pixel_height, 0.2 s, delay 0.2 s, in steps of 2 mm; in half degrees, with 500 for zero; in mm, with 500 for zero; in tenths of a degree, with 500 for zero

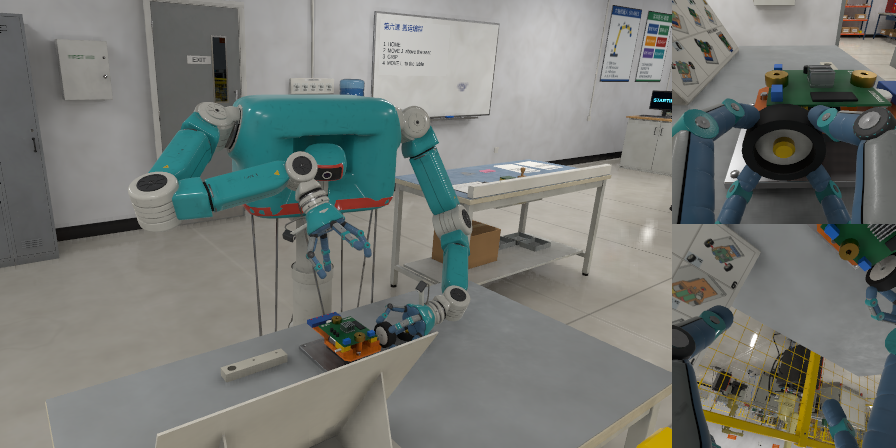R 26 380 952, 46 79 -40, 83 -23 51, 96, tips 0 -55 123, 96 0 109, 0 55 123, -93 0 112. L 132 588 1033, -84 11 -54, -45 -70 55, 51, tips 0 32 123, 32 0 123, 0 -33 122, -33 0 122. Base. Camera 1498, 1 30 95, 100 -2 0

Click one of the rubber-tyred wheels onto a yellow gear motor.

R344261559500500500501t500500500i499500500m500501500r496500496 L383334455499500501486t500485495i480502493m499521493r521502493 B500500500
